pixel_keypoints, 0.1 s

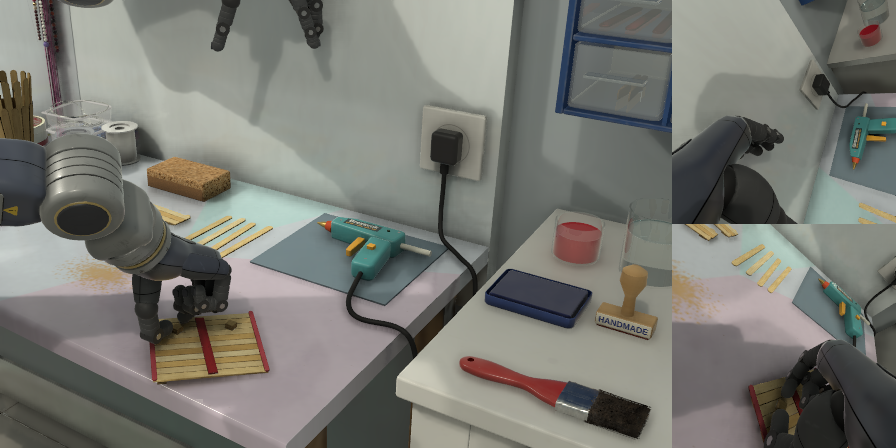R -163 112 863, -1 90 43, 53 -36 77, 6, tips 18 30 106, 19 59 107, 6 44 66, -10 41 60, -22 40 54. L -85 -226 1012, -1 90 43, -97 9 -21, 96, tips 15 12 123, 21 -106 124, 4 -106 125, -13 -107 122, -28 -104 102. Camera 1199, 1 -90 -43

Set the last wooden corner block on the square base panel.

R336486492331657484358629500t498488501i498516500m500500506r500500504l500500502 L427106500383227500476221500
